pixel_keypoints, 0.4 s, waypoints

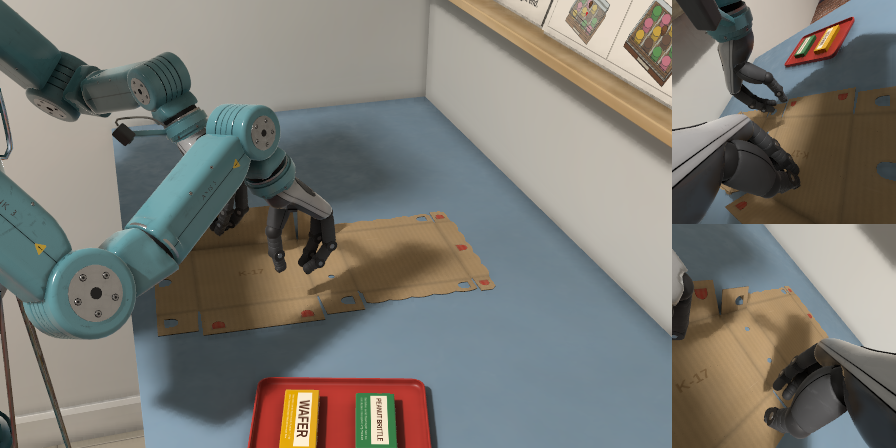R -58 51 1171, -16 90 41, 88 -6 48, 22, tips 14 28 124, 22 65 126, 4 64 125. L -172 0 1259, -4 87 50, -89 -26 39, 0, tips 15 -40 125, 22 -51 126, 4 -50 126. Base. Camera 1475, 0 -87 -48

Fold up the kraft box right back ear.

R523484471484599475510604469t500500500i500499499m500500500 L402417505400524505414530502t500496498i499504498m500502498 B500500500
